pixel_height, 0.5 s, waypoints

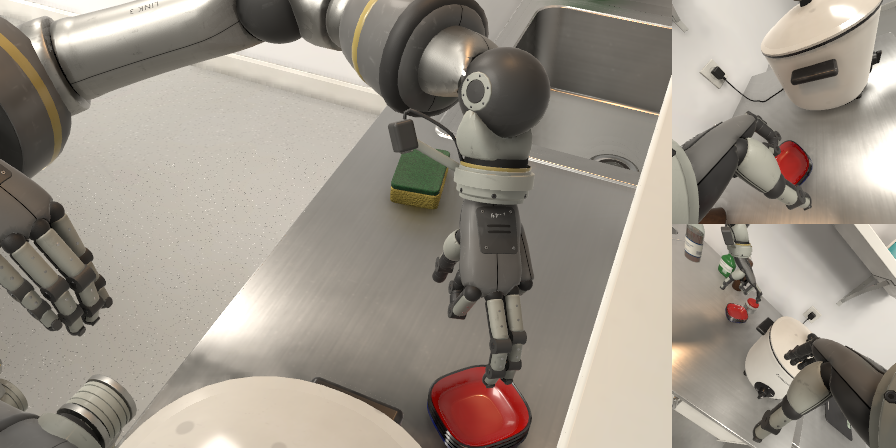R -210 388 376, 0 100 0, 90 0 -44, 81, tips 13 -10 103, 18 89 104, 3 90 105, -11 90 102, -24 88 86. L 103 520 461, -21 97 12, -15 -15 98, 67, tips 12 4 104, 17 -35 53, 2 -115 88, -12 -115 84, -18 -32 46. Camera 660, 0 67 75, 100 0 0

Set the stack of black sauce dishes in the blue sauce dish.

done
